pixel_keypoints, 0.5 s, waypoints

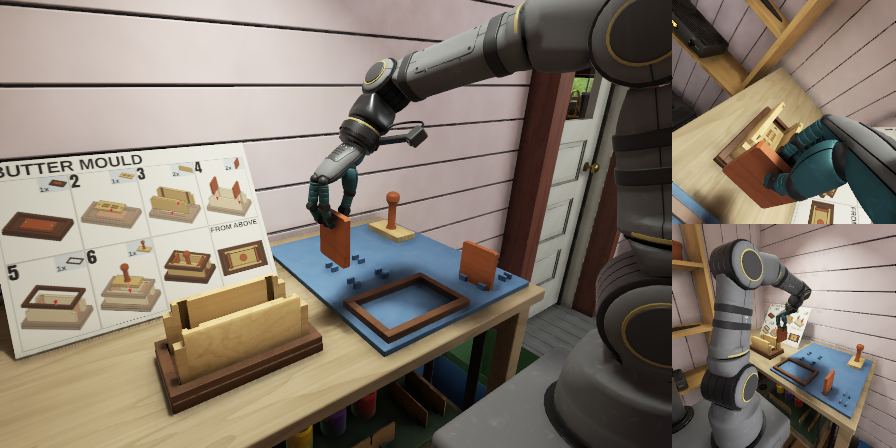R -2 -6 559, 0 94 35, -84 19 -51, 6, tips 13 29 105, 18 48 106, 3 48 106. Base. Camera 382, 0 -94 -35

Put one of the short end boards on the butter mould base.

R433396439444519441432524446t500508498i500495498m500498499 B500500500
